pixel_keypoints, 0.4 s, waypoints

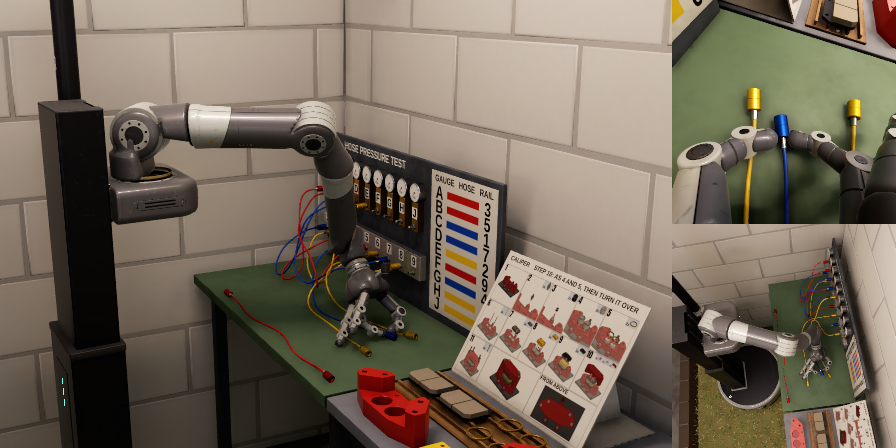R 126 272 2170, 37 83 -41, -79 5 -61, 11, tips 0 -20 159, 30 124 157, 0 14 161, -30 124 157. Base. Camera 830, -1 -97 -26

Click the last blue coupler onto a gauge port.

R531601500552662498546664501t500503498i500497502m500493496r500497502 B500500500
